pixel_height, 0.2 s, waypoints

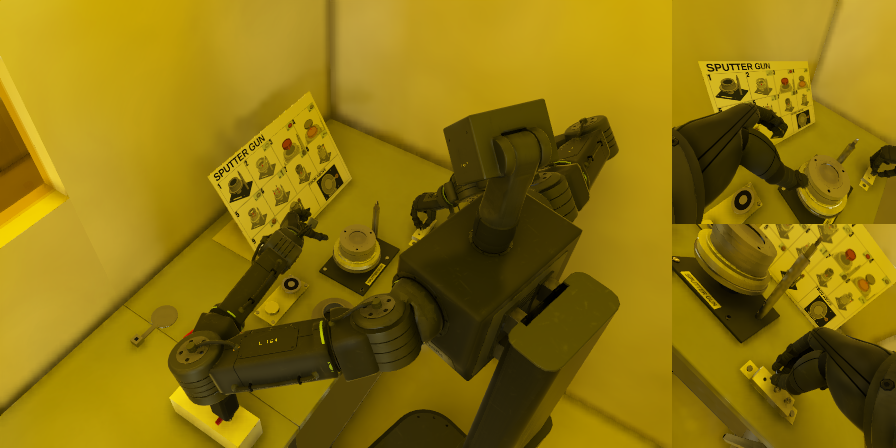R 234 1189 1059, 0 100 0, -91 0 41, 1, tips 13 31 104, 20 45 106, 5 44 106, -8 34 51, -18 33 46. L -48 1018 898, 63 64 43, 56 0 -83, 65, tips 13 -1 105, 20 -78 106, 6 -78 105, -8 -34 56, -18 -33 50. Base. Camera 1249, 0 75 66, 100 0 0

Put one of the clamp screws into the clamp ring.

R421218080500500500499t501505499i499498498m501498499r500500500l500500500 L314225231t500500500i500500500m500500500r500500499l500500500 B500500500
